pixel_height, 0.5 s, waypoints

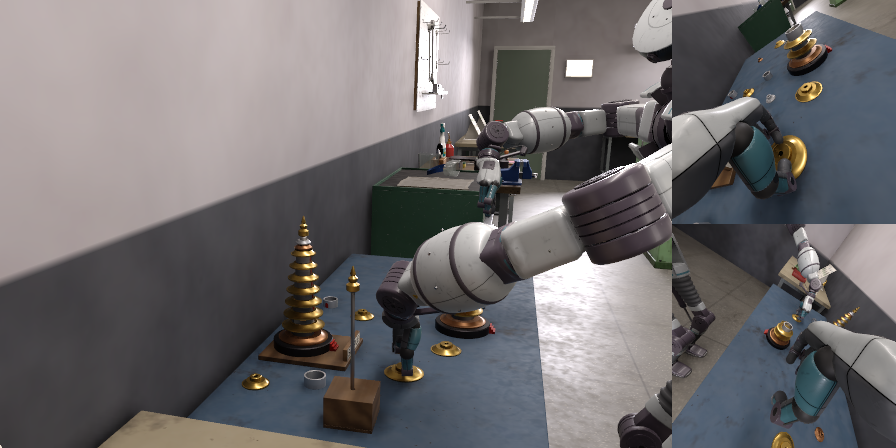R 465 360 1844, -1 100 -3, -38 -3 -92, 35, tips 23 20 139, 24 96 140, 9 55 93. L 157 589 1260, 0 100 3, -2 3 -100, 17, tips 24 -31 134, 26 -83 136, 9 -55 80. Base. Camera 603, 0 21 98, 100 -1 0

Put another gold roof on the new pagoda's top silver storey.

R488213243499500500501t499500500i500500500m500500499 L408343060501501499485t502484494i503516492m500499498 B501500500
